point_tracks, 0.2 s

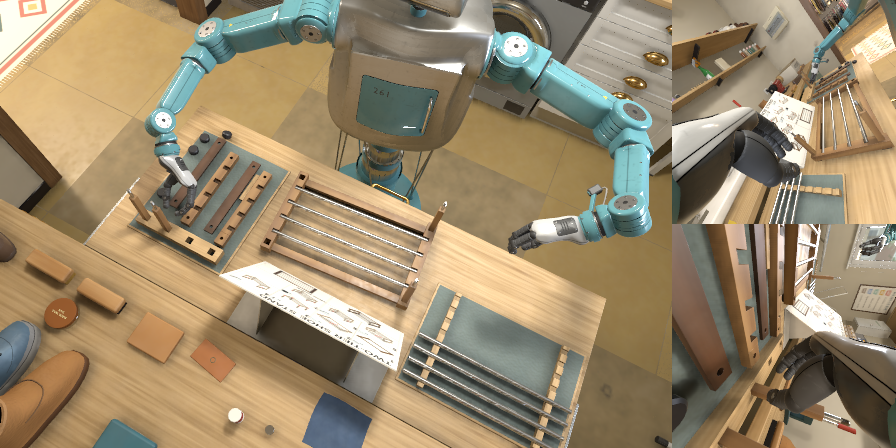R -434 -45 1310, -39 89 24, 89 43 -16, 27, tips 15 26 124, 21 68 125, 4 68 125. L 413 49 1096, -35 44 83, 93 4 37, 19, tips 15 -30 124, 21 -64 125, 4 -64 125. Base. Camera 1271, 5 -43 -90
0: (187.0, 165.2, 1.281)
1: (165.4, 202.6, 1.313)
2: (180.1, 210.1, 1.306)
3: (0.015, 0.026, 0.124)
4: (0.021, 0.068, 0.125)
5: (0.004, 0.068, 0.125)
10: (558.3, 221.3, 0.996)
11: (526.3, 245.0, 1.103)
12: (512.4, 244.5, 1.089)
13: (0.015, -0.030, 0.124)
14: (0.021, -0.064, 0.125)
15: (0.004, -0.064, 0.125)
base: (0.000, 0.000, 0.000)

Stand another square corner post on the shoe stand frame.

0: (184.4, 170.0, 1.280)
1: (162.9, 207.4, 1.313)
2: (177.5, 214.9, 1.305)
5: (0.004, 0.069, 0.125)
10: (558.3, 221.3, 0.996)
11: (526.3, 245.0, 1.103)
12: (512.4, 244.6, 1.089)
13: (0.015, -0.029, 0.124)
